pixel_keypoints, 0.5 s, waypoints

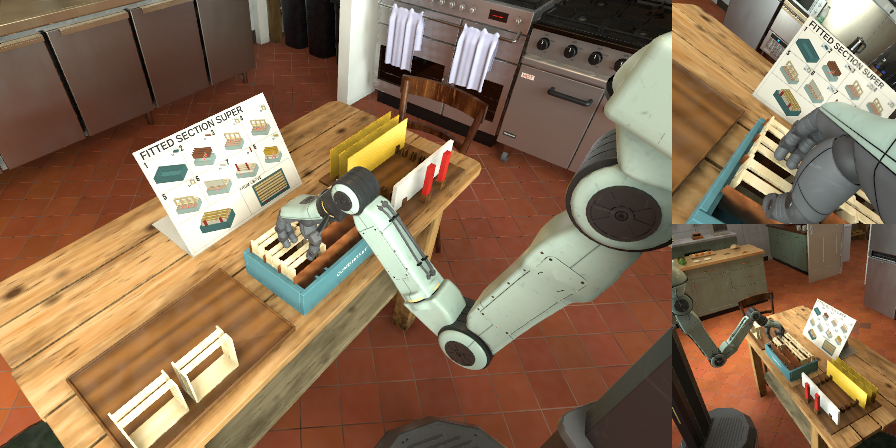R -82 51 990, -5 70 71, -75 -49 43, 44, tips 19 24 149, 31 87 150, 8 87 150, -13 49 78. Base. Camera 871, 2 -72 -69

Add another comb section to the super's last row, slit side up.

R401545361419618370396589377t500500500i500501500m500501500r500500501 B500500500
